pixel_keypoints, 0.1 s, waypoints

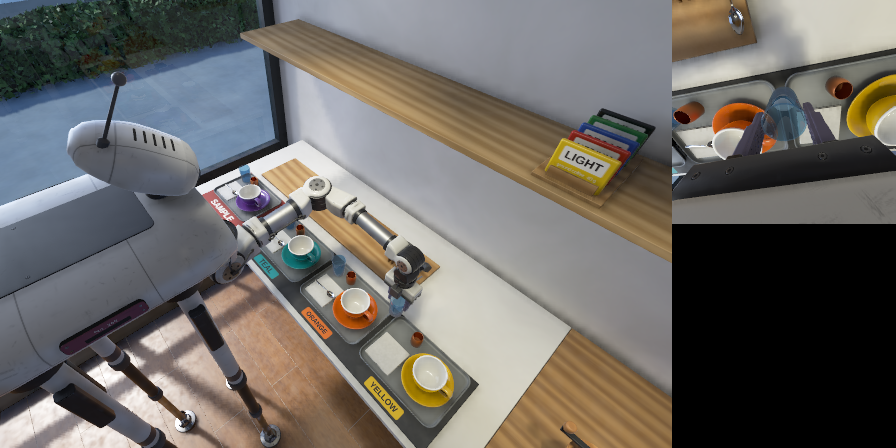R 206 255 1131, -1 69 73, 69 53 -49, 52. Base. Camera 1123, 1 -69 -72

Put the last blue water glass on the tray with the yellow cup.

R572610498559629496573648499 B500500500
